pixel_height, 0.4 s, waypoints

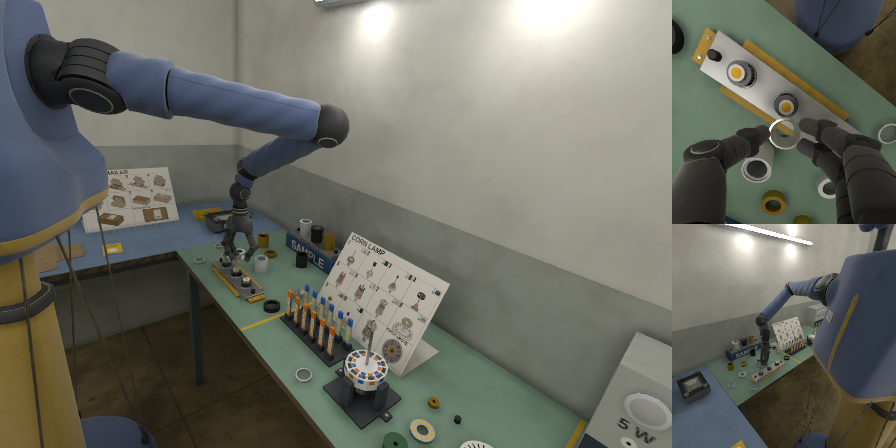R -320 632 1210, 1 100 0, -95 1 32, 35, tips 0 -30 177, 15 28 178, -15 28 178. Base. Camera 730, 4 36 93, 100 -10 0

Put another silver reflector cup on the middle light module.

R240255095500500500485t500504499i500497499m500497500 B500500500
